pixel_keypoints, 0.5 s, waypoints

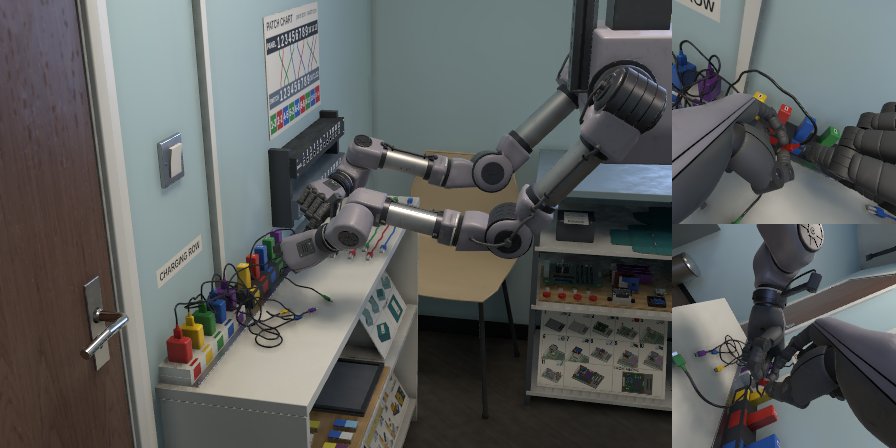R -68 13 1854, -60 79 -12, -8 -20 -98, 6, tips 21 28 125, 22 65 125, 5 34 76, -11 33 67, -26 33 61. L -92 67 1848, -11 26 96, 96 -22 17, 0, tips 16 -37 108, 22 -58 109, 5 -45 65, -12 -42 58, -28 -39 52. Base. Camera 785, -3 -94 -34

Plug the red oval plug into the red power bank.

R488451496456515500454510497t500500500i500500500m500500500r500500500l500500500 L459507504460527503448532502t501498499i500504498m500500500r500500500l500500500 B500500500
